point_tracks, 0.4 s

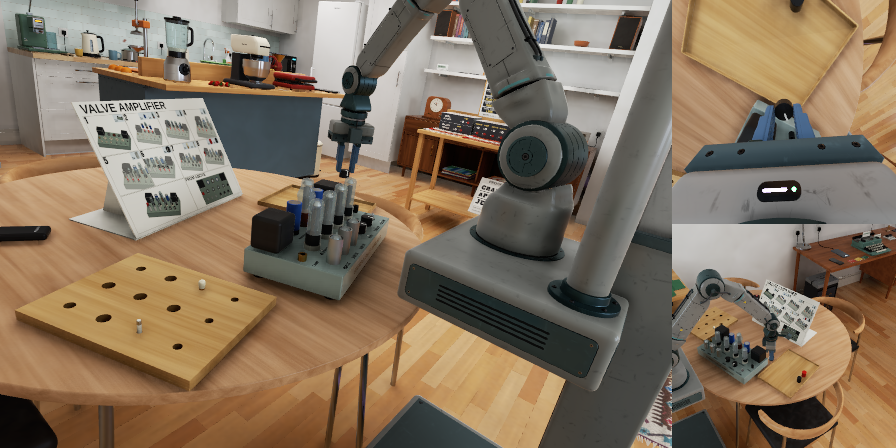R 25 -153 1112, -15 90 40, 96 2 29, 26. Base. Camera 1128, 13 -93 -35
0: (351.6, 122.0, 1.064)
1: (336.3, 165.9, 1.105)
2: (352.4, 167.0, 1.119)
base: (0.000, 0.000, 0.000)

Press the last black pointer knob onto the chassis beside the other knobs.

0: (379.4, 126.2, 0.969)
1: (366.1, 174.9, 1.008)
2: (371.3, 174.2, 1.023)
